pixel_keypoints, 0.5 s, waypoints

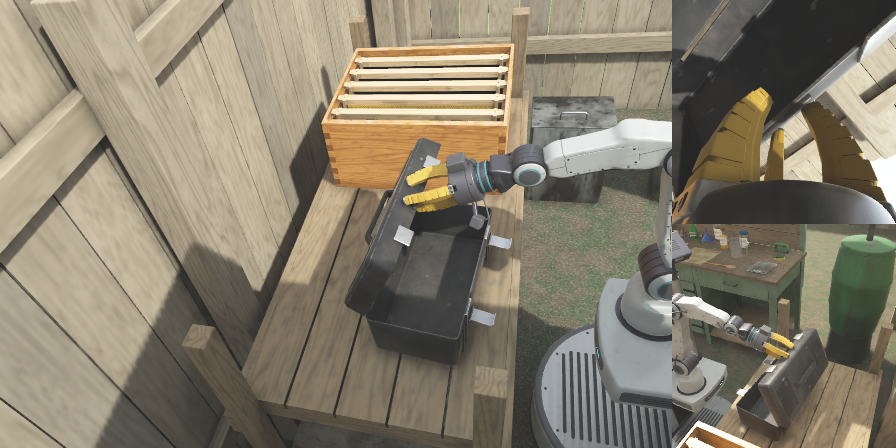R 161 -60 1142, -86 21 47, -40 30 -87, 43. Camera 1104, -17 -69 -70

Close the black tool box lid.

R646442491597454512584476468
